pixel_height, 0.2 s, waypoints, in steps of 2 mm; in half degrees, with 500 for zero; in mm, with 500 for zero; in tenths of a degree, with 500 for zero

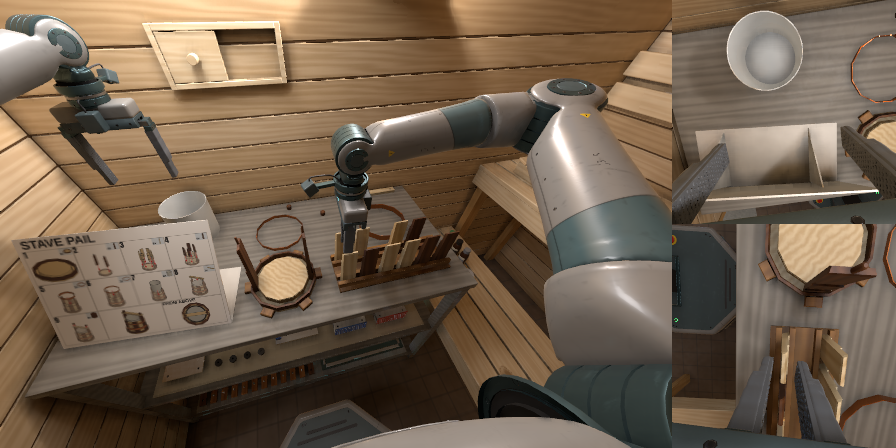R 28 446 376, 0 100 0, -15 0 99, 26. L -484 309 485, 0 100 0, 97 0 24, 128. Base. Camera 1508, 0 71 71, 100 0 0

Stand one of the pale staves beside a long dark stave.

R350250512500490499500 L142174599500500500500 B500500500
